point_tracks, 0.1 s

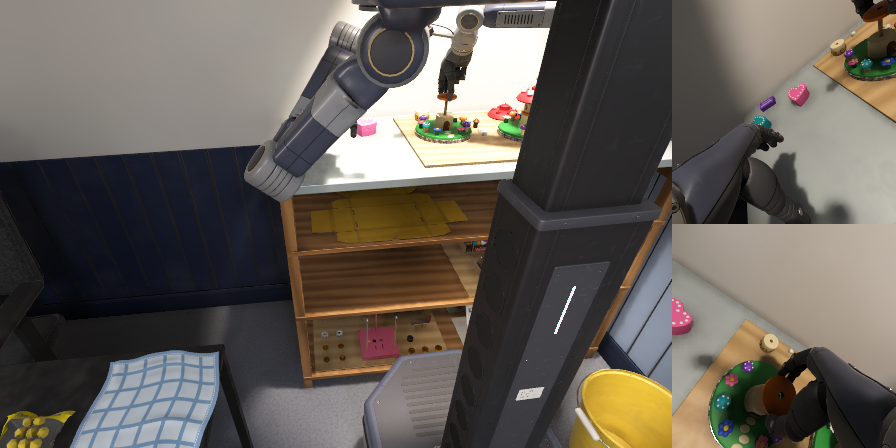R 328 -383 1126, 4 89 45, 3 -45 89, 51, tips 15 13 124, 24 79 125, 6 79 125, -10 43 56, -22 42 51. L 36 -253 971, 4 83 55, 11 54 -83, 96, tips 15 12 123, 21 -106 124, 4 -106 125, -13 -107 122, -28 -104 102. Base. Camera 1303, -3 -83 -55
0: (450.0, 48.9, 1.071)
1: (448.7, 95.3, 1.094)
2: (443.2, 91.7, 1.157)
3: (0.015, 0.013, 0.124)
4: (0.024, 0.079, 0.125)
5: (0.006, 0.079, 0.125)
6: (-0.010, 0.043, 0.056)
7: (-0.022, 0.042, 0.051)
10: (348.2, 74.7, 0.905)
11: (352.5, 131.8, 0.923)
12: (345.8, 116.9, 1.019)
13: (0.015, 0.012, 0.123)
14: (0.021, -0.106, 0.124)
15: (0.004, -0.106, 0.125)
16: (-0.013, -0.107, 0.122)
17: (-0.028, -0.104, 0.102)
base: (0.000, 0.000, 0.000)

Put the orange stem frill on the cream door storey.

0: (449.8, 51.0, 1.074)
1: (447.9, 96.9, 1.103)
2: (443.6, 93.9, 1.154)
3: (0.015, 0.023, 0.123)
4: (0.023, 0.075, 0.125)
5: (0.006, 0.074, 0.124)
10: (348.2, 74.7, 0.905)
11: (352.4, 131.9, 0.923)
12: (345.8, 116.8, 1.019)
